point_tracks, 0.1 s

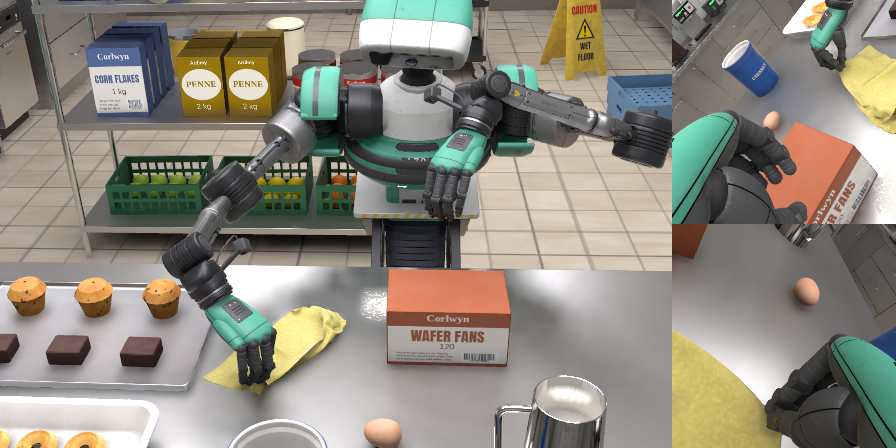R -122 238 1315, 10 90 42, 79 18 -58, 0, tips 15 41 125, 22 49 125, 4 51 126, -13 47 121, -28 49 109. L 182 -27 1398, -5 92 38, 58 -29 76, 24, tips 15 -27 124, 21 -66 125, 4 -67 125, -13 -67 122, -28 -69 109. Camera 872, -4 -88 -48
0: (248.5, 306.6, 1.264)
1: (255.1, 368.4, 1.321)
2: (264.2, 372.0, 1.309)
3: (0.015, 0.041, 0.125)
4: (0.022, 0.049, 0.125)
5: (0.004, 0.051, 0.126)
6: (-0.013, 0.047, 0.121)
7: (-0.028, 0.049, 0.109)
10: (448.1, 140.0, 1.352)
11: (446.9, 203.6, 1.415)
12: (434.5, 210.6, 1.381)
13: (0.015, -0.027, 0.124)
14: (0.021, -0.066, 0.125)
15: (0.004, -0.067, 0.125)
16: (-0.013, -0.067, 0.122)
17: (-0.028, -0.069, 0.109)

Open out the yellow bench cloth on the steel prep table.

0: (248.6, 307.1, 1.265)
1: (255.1, 368.9, 1.321)
2: (264.2, 372.5, 1.309)
3: (0.017, 0.056, 0.120)
4: (0.020, 0.041, 0.122)
5: (0.005, 0.046, 0.124)
7: (-0.027, 0.050, 0.109)
10: (448.1, 140.1, 1.352)
11: (446.9, 203.6, 1.415)
12: (434.5, 210.6, 1.381)
16: (-0.012, -0.067, 0.122)
